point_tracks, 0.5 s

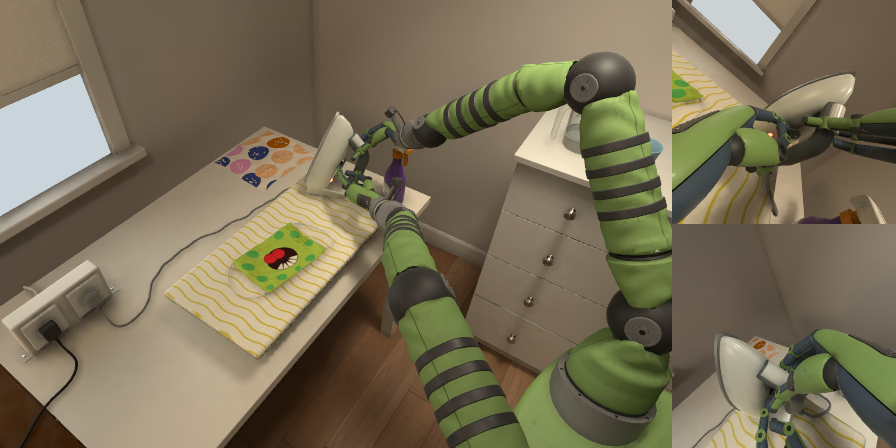R 57 -190 1287, -74 43 51, 17 -61 77, 26, tips 15 23 147, 23 65 145, 6 64 145. L 84 -125 1323, 16 -45 88, 99 11 -13, 0, tips 35 -91 108, 35 -118 144, 6 -30 68. Camera 1012, 1 -72 -70
0: (392.5, 127.7, 1.225)
1: (355.1, 156.1, 1.269)
2: (357.5, 147.5, 1.305)
3: (0.015, 0.023, 0.147)
4: (0.023, 0.065, 0.145)
5: (0.006, 0.064, 0.145)
10: (360.5, 194.7, 1.218)
11: (369.4, 177.5, 1.322)
12: (362.1, 176.7, 1.324)
13: (0.035, -0.091, 0.108)
14: (0.035, -0.118, 0.144)
15: (0.006, -0.030, 0.068)

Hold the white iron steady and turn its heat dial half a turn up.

0: (392.0, 129.2, 1.227)
1: (355.1, 156.4, 1.275)
2: (356.7, 150.5, 1.300)
3: (0.013, 0.042, 0.146)
4: (0.021, 0.046, 0.138)
5: (0.006, 0.053, 0.141)
10: (361.9, 192.9, 1.215)
11: (371.0, 176.1, 1.320)
12: (363.7, 175.3, 1.322)
13: (0.036, -0.091, 0.108)
14: (0.034, -0.120, 0.143)
